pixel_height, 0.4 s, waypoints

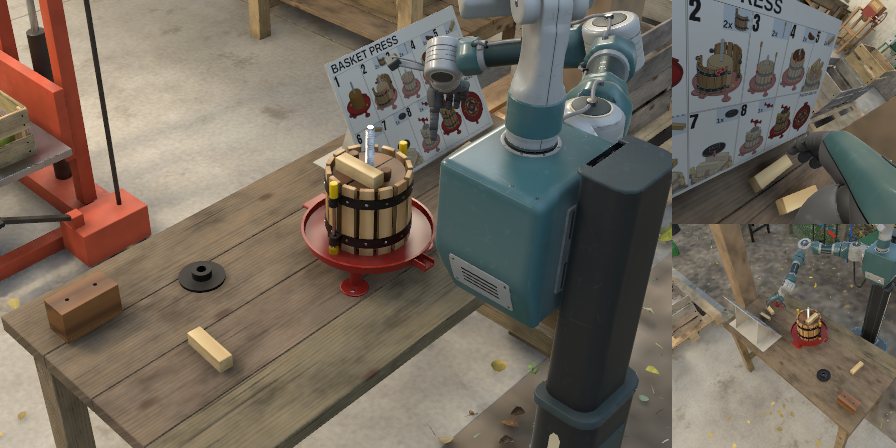R 211 1081 1824, 0 100 0, 24 0 97, 96, tips 15 -19 119, 21 112 120, 4 113 122, -13 114 118, -28 108 99. Base. Camera 1258, 0 59 80, 100 0 0

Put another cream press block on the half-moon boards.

R458127091506551510500t500500500i500500500m500500500r500499500l500501499 B500500500
